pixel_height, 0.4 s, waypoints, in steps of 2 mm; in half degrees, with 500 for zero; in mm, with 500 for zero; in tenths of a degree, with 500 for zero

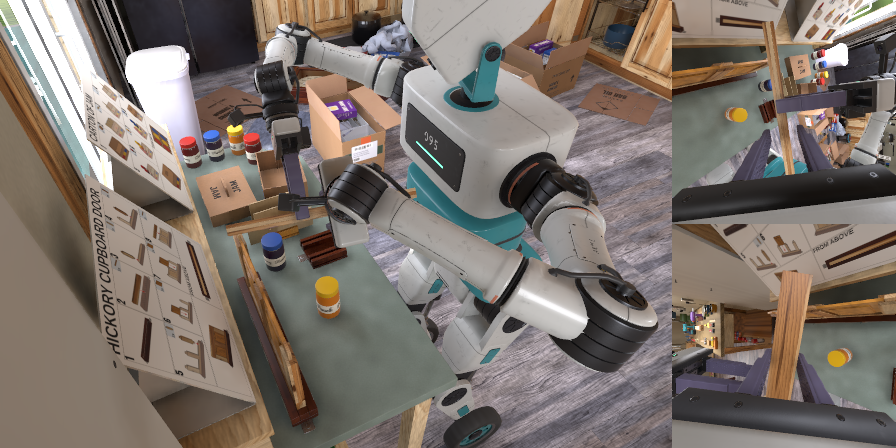R -89 572 632, 17 71 -69, -18 71 68, 45. L -33 543 610, -18 70 69, -18 -71 68, 48. Base. Camera 1705, -3 69 72, 100 4 0

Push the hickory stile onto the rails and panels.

R300212567500500500489 L326209567500500501500 B500500500
